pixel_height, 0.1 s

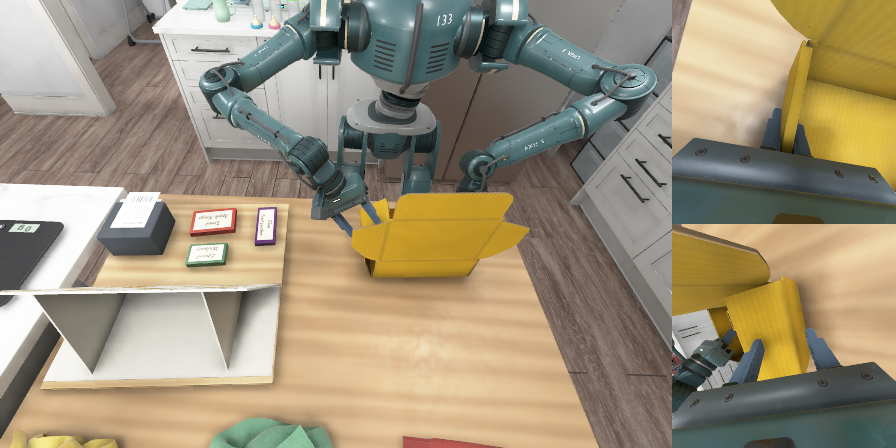R 71 560 458, 56 81 -15, -83 56 -1, 58. L 320 639 453, 1 89 -45, -100 0 -2, 9. Base. Camera 660, 1 77 64, 100 -2 0

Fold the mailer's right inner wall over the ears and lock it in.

R367227094500500506499 L459250010498501500499 B500500500
